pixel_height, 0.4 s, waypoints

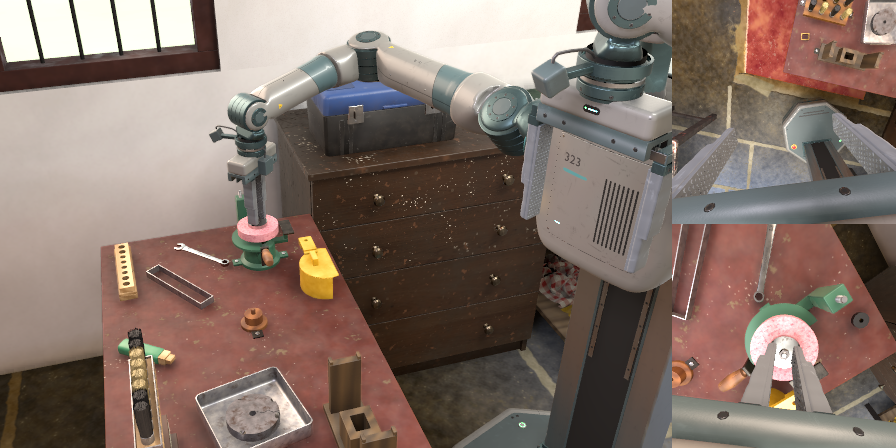R -192 850 1418, 0 100 0, 46 0 89, 21. L 269 426 672, 0 100 0, -61 0 79, 128. Base. Camera 972, -1 52 85, 100 1 0

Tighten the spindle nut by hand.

R256215122500451500481 L580230546500500500500 B500500500
